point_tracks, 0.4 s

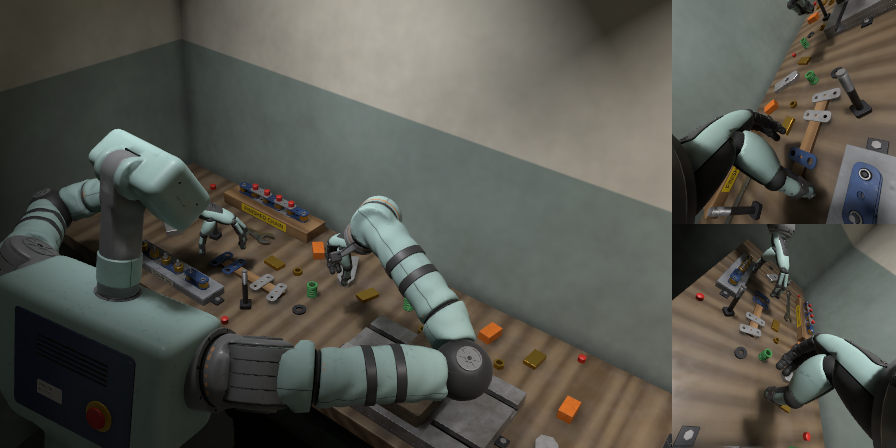R 6 97 1344, -4 84 55, -45 -51 73, 26, tips 13 20 104, 17 59 105, 4 58 105. L -243 49 1485, -4 84 54, -94 16 -31, 73, tips 13 3 104, 18 -82 105, 3 -82 105. Base. Camera 942, 4 -84 -55
0: (341.2, 221.5, 1.278)
1: (343.8, 280.1, 1.327)
2: (333.0, 266.8, 1.361)
3: (0.013, 0.020, 0.104)
4: (0.017, 0.059, 0.105)
5: (0.004, 0.058, 0.105)
10: (218.8, 197.8, 1.419)
11: (199.9, 249.6, 1.470)
12: (242.8, 242.4, 1.499)
13: (0.013, 0.003, 0.104)
14: (0.018, -0.082, 0.105)
15: (0.003, -0.082, 0.105)
base: (0.000, 0.000, 0.000)

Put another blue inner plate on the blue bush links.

0: (341.4, 221.4, 1.278)
1: (344.0, 280.0, 1.327)
2: (333.1, 266.7, 1.360)
3: (0.012, 0.020, 0.104)
10: (229.5, 201.0, 1.446)
11: (214.5, 256.6, 1.482)
12: (248.0, 240.1, 1.540)
